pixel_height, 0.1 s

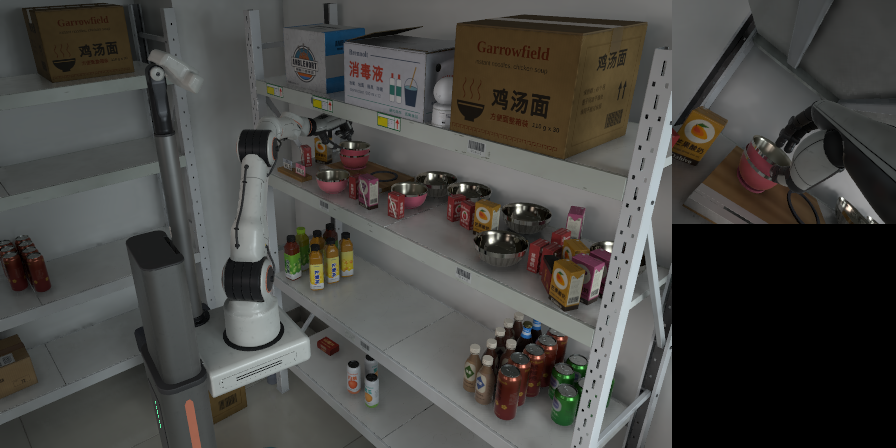R 7 634 2073, 46 79 42, 57 -62 54, 34, tips 21 39 177, 33 94 178, 9 94 178, -14 57 94, -31 55 84. Camera 768, -1 43 90, 100 3 0

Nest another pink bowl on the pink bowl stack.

R338137156503499498501t500500500i500500500m500500500r500501499l500500500
